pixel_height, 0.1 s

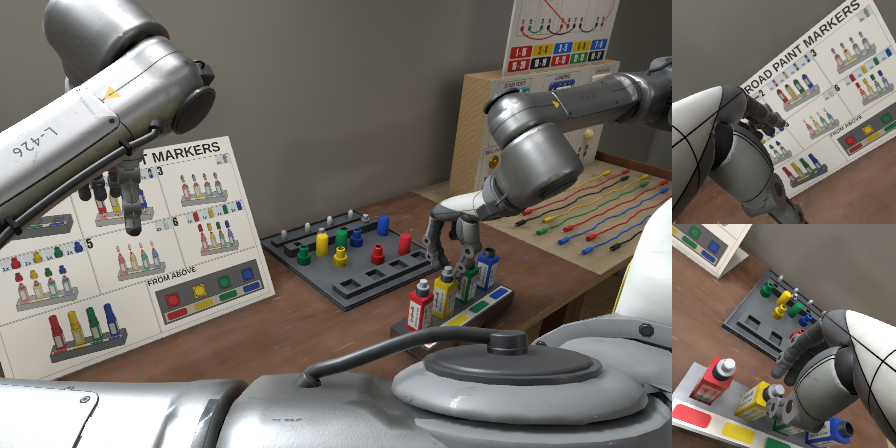R 191 405 688, 1 100 5, -57 -3 82, 22, tips 15 31 134, 26 69 135, 7 70 135, -11 45 64. L -250 256 558, 0 100 0, 61 0 -79, 104, tips 9 10 133, 25 -112 135, 7 -113 135, -11 -113 131. Base. Camera 530, 1 44 90, 100 -3 0

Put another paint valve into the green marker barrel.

R446249146500500500501t500499500i500502500m500500500r500499506 L122204274500500500500 B500500500
